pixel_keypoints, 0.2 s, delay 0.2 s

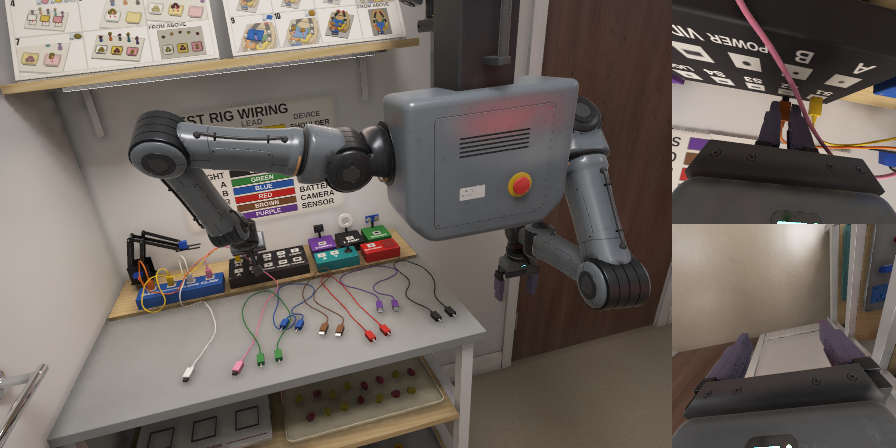R 540 207 1205, 10 90 41, -98 17 -13, 94. L -259 80 1217, -11 26 96, -97 18 -16, 15. Base. Camera 1431, -10 -90 -41

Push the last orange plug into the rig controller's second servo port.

R680549500 L412530504412543504418541503 B500500500
